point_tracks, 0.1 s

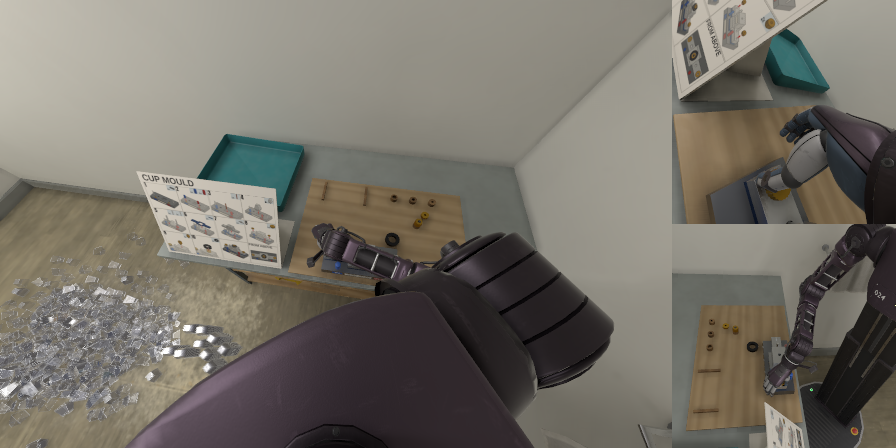R -49 64 743, 0 47 88, -46 -79 42, 56, tips 17 1 104, 17 71 106, 3 70 105, -10 71 102, -23 73 92. Base. Head -28 62. Camera 769, 0 -47 -88
0: (317.7, 225.7, 0.637)
1: (325.2, 251.9, 0.727)
2: (315.3, 233.0, 0.759)
3: (0.017, 0.001, 0.104)
4: (0.017, 0.071, 0.106)
5: (0.003, 0.070, 0.105)
6: (-0.010, 0.071, 0.102)
7: (-0.023, 0.073, 0.092)
base: (0.000, 0.000, 0.000)
head: (-0.487, 1.082)

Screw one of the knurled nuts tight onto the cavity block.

0: (320.5, 216.8, 0.651)
1: (327.0, 242.5, 0.743)
2: (318.4, 226.5, 0.771)
3: (0.014, 0.011, 0.104)
